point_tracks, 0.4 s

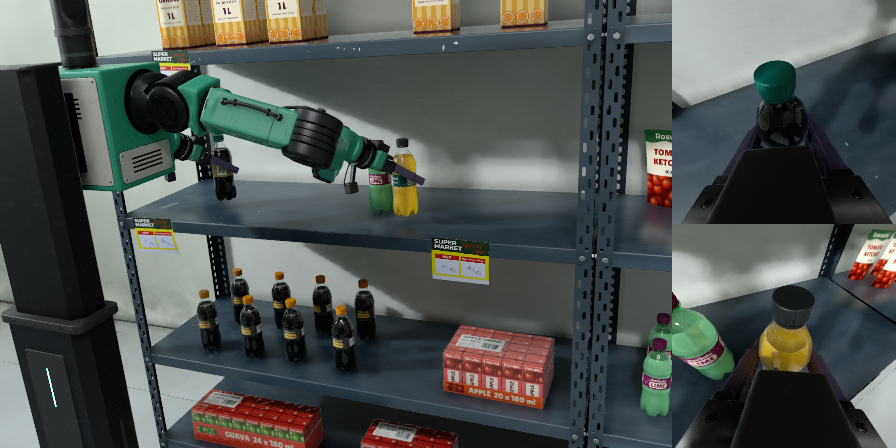R 173 -108 1537, 75 31 58, 54 22 -81, 56. L -299 -155 1805, 66 28 70, 68 17 -71, 56. Camera 1348, -8 -95 -31
0: (372.1, 158.2, 1.467)
1: (398.9, 174.2, 1.568)
2: (419.5, 179.4, 1.506)
10: (190.8, 151.2, 1.721)
11: (234.1, 168.4, 1.778)
12: (218.7, 165.3, 1.832)

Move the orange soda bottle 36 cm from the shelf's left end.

0: (332.7, 160.0, 1.475)
1: (353.1, 175.4, 1.587)
2: (375.8, 178.7, 1.539)
10: (190.4, 150.7, 1.720)
11: (233.3, 167.8, 1.778)
12: (218.8, 164.9, 1.829)
